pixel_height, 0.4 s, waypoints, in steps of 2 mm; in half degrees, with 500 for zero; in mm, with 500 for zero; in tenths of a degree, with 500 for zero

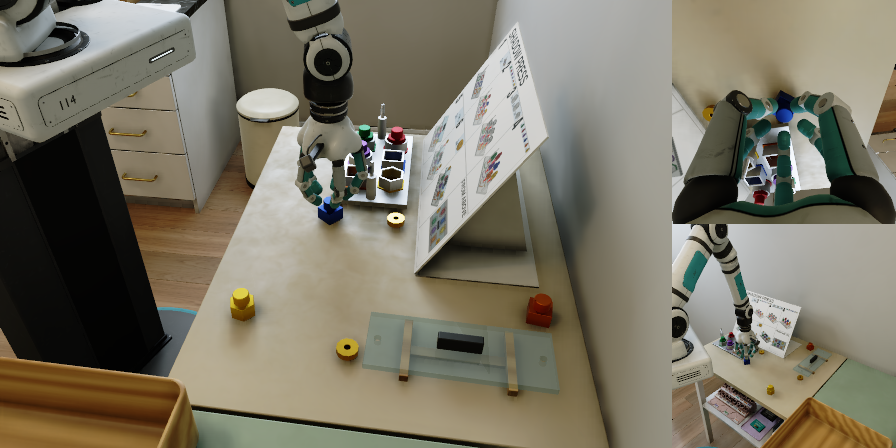R -17 580 817, -1 100 0, -30 0 95, 36, tips 0 -26 146, 25 -8 147, 16 21 147, -15 21 147, -24 -8 147. Base. Camera 1418, -1 62 78, 100 1 0

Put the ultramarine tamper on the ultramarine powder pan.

R329199410500500500500t500500500i500500500m501501500r500500500l500500500 B500500500
